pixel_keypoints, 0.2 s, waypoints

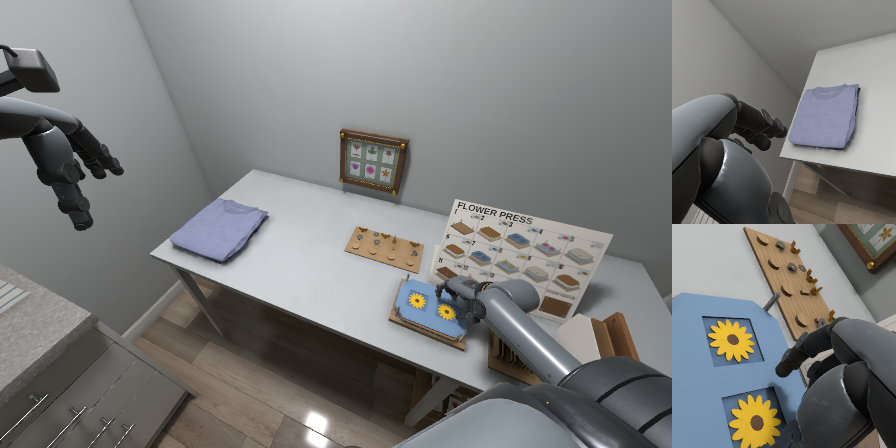R 341 239 758, 1 73 69, -34 -65 69, 42, tips 17 7 123, 27 87 125, 6 44 75, -13 40 66. L -317 -44 333, 0 73 69, 37 64 -67, 96, tips 17 13 122, 29 -106 123, 6 -107 125, -18 -107 121. Base. Head -22 43. Camera 774, 0 -73 -69

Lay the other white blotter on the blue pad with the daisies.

R629576477622626479608600480t500500500i500500500m500500500r500500499 L180301500 B500500500
